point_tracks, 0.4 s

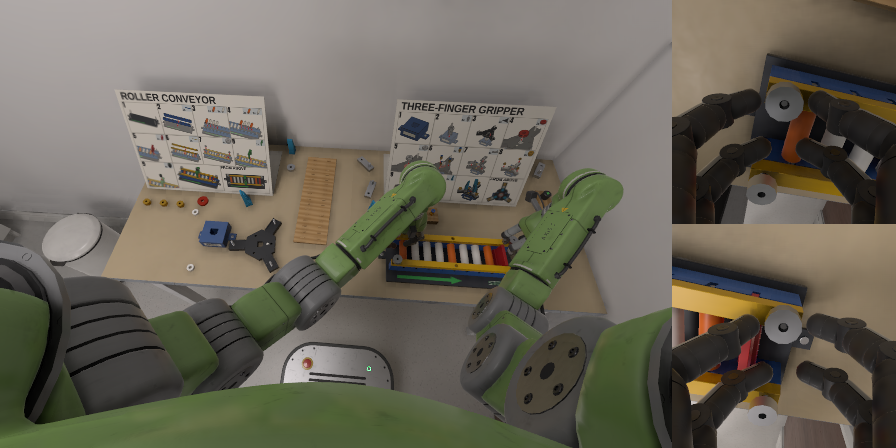R 491 58 784, 0 47 88, 99 -15 8, 30, tips 19 -23 146, 18 23 146, -18 16 145, -18 -16 144. L 172 39 798, 1 47 88, 99 -12 6, 30, tips 18 23 146, 18 -23 147, -18 -17 145, -18 17 145. Base. Camera 799, 0 -47 -88
0: (545.0, 223.4, 0.678)
1: (508.0, 245.8, 0.782)
2: (525.5, 242.8, 0.786)
3: (0.019, -0.023, 0.146)
4: (0.018, 0.023, 0.146)
5: (-0.018, 0.016, 0.145)
6: (-0.018, -0.016, 0.144)
10: (406.7, 215.7, 0.692)
11: (406.4, 236.0, 0.799)
12: (388.5, 238.3, 0.796)
13: (0.018, 0.023, 0.146)
14: (0.018, -0.023, 0.147)
15: (-0.018, -0.017, 0.145)
16: (-0.018, 0.017, 0.145)
base: (0.000, 0.000, 0.000)

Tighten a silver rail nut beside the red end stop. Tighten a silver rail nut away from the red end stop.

0: (547.2, 222.3, 0.680)
1: (512.3, 247.8, 0.779)
2: (525.2, 239.0, 0.792)
3: (0.019, -0.023, 0.147)
4: (0.018, 0.023, 0.147)
5: (-0.018, 0.023, 0.146)
6: (-0.018, -0.023, 0.146)
10: (409.0, 214.8, 0.693)
11: (406.9, 232.3, 0.804)
12: (391.8, 240.4, 0.793)
13: (0.018, 0.024, 0.146)
14: (0.018, -0.024, 0.147)
15: (-0.018, -0.023, 0.147)
16: (-0.018, 0.022, 0.146)
base: (0.000, 0.000, -0.001)
